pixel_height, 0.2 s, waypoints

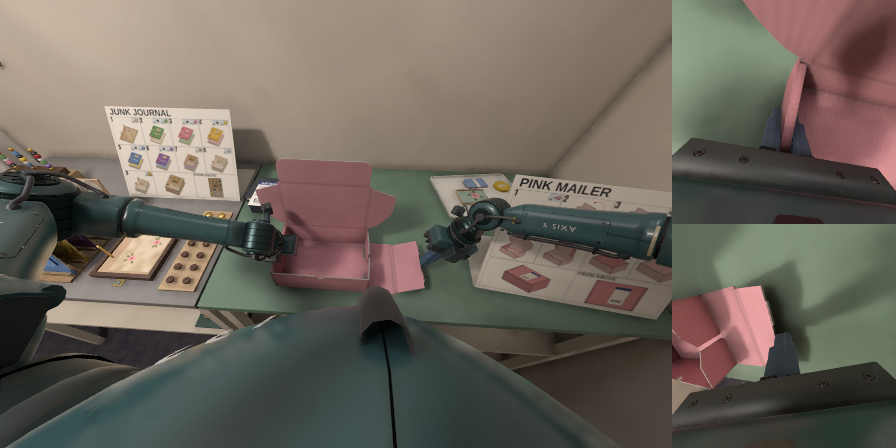R 243 533 319, -35 94 3, 94 35 -6, 0. L -152 547 369, 2 88 47, 100 1 -7, 9. Base. Head 9 50. Camera 576, 0 76 65, 100 0 0

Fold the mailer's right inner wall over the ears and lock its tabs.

R418257054500500511500 L284248026500500501497 B500500500
